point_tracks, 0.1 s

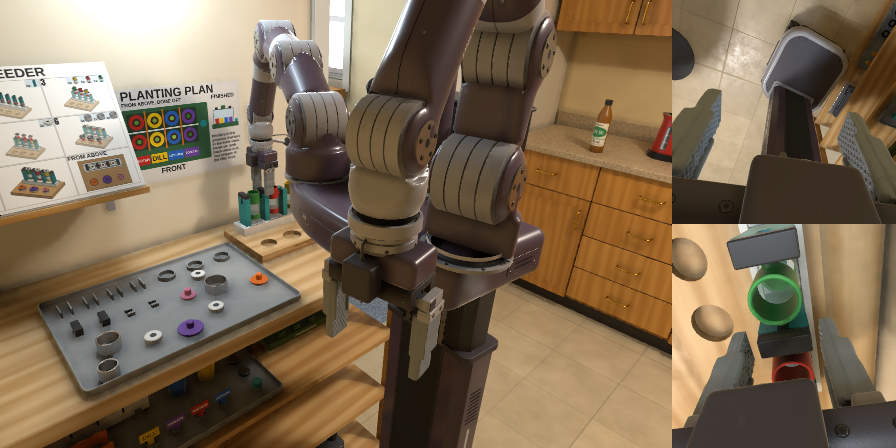R -221 -109 1410, -3 91 42, -67 -33 66, 53. L 43 126 497, -2 90 43, -79 -28 54, 94. Base. Camera 1538, 3 -91 -42
0: (260.6, 148.5, 1.360)
1: (269.1, 190.5, 1.386)
2: (255.3, 183.8, 1.434)
10: (382.3, 240.7, 0.446)
11: (332.7, 319.7, 0.528)
12: (422.7, 363.8, 0.466)
base: (0.000, 0.000, 0.000)

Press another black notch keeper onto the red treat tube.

0: (260.0, 145.0, 1.351)
1: (268.3, 187.2, 1.378)
2: (254.8, 180.7, 1.425)
10: (382.2, 240.2, 0.447)
11: (332.7, 319.3, 0.529)
12: (422.6, 363.3, 0.467)
